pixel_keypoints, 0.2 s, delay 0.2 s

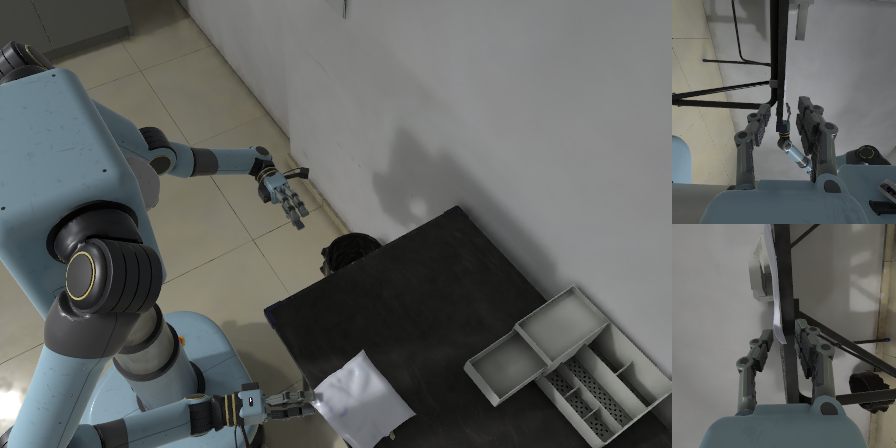R -54 364 1197, 98 -8 19, -11 59 80, 30. L -91 -9 1461, 54 70 -47, 4 -57 -82, 36. Camera 1185, 2 -58 -81

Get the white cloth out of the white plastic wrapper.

R415772499473758510473762490 L440446500
